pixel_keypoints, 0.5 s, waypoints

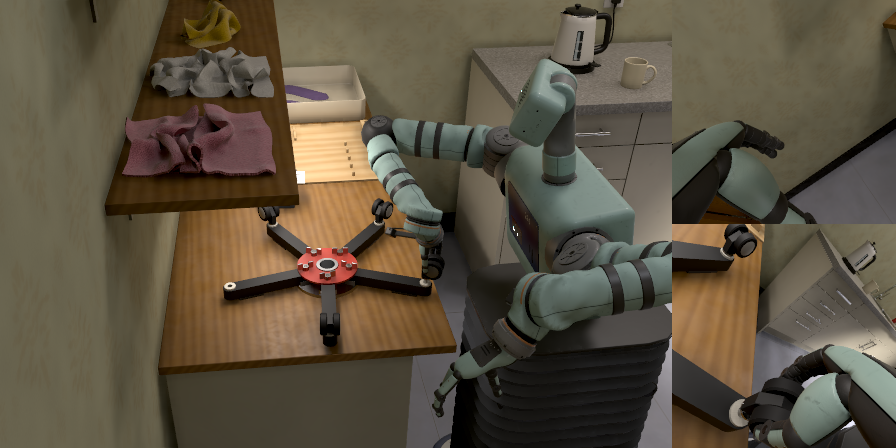R 229 98 1760, 1 87 49, 47 -44 76, 38, tips 13 14 104, 19 63 105, 6 66 105. L 201 265 1097, 0 84 54, 96 -16 24, 81, tips 13 10 103, 18 -89 104, 3 -90 105. Base. Camera 1123, 0 -84 -54

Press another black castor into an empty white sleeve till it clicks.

R595505504589573508594561501t504542482i498476493m499478492 L638669500t500500500i500500500m500500500 B500500500
